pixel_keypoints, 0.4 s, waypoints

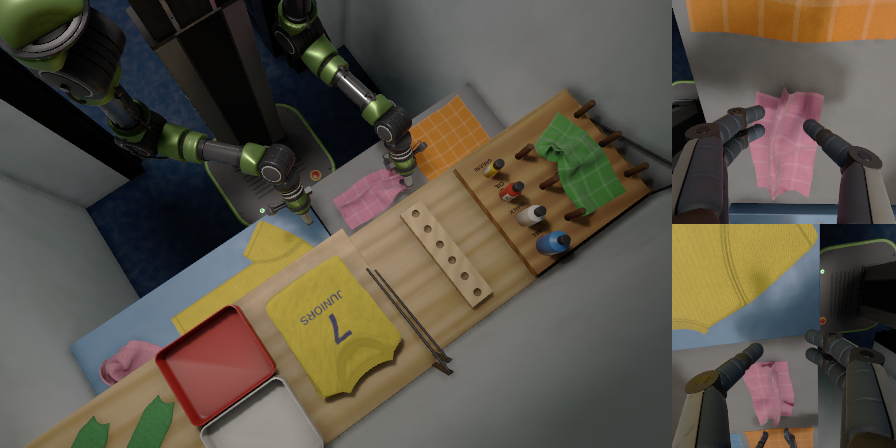R -103 -45 1300, 1 19 98, -54 -83 16, 46, tips 0 -32 146, 12 31 147, -12 31 147. L 186 -155 1383, 1 18 98, 51 84 -16, 42, tips 0 30 145, 12 -29 147, -12 -28 147. Base. Camera 1376, 0 -19 -98

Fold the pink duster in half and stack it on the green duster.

R457461498468492497454460498t500500500i500500500m500500500 L562417535563448531551421532t500500500i500500500m500499500 B500500500
